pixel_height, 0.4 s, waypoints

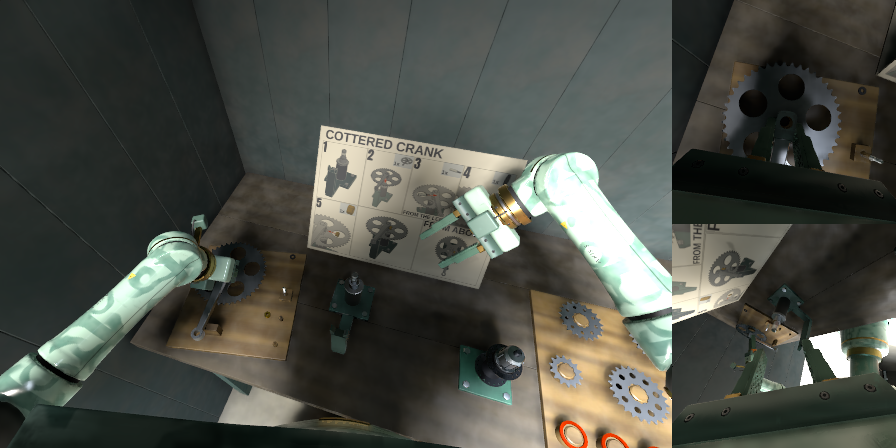R 184 467 310, -68 73 -8, 52 40 -75, 50. L -255 630 353, 7 91 40, 98 0 -17, 24. Base. Head 5 52. Camera 690, 0 79 62, 100 0 0

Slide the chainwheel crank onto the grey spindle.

R436247222500500499500 L228259114499500501490 B500500500
